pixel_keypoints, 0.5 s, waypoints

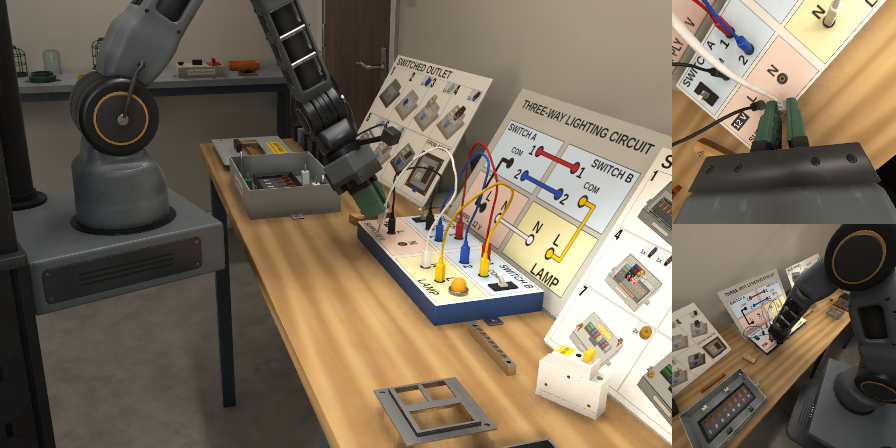R 68 -29 1225, 50 86 8, -41 31 -86, 11. Base. Camera 492, 1 -94 -35

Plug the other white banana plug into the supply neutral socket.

R509406488557480485556486492 B500500500
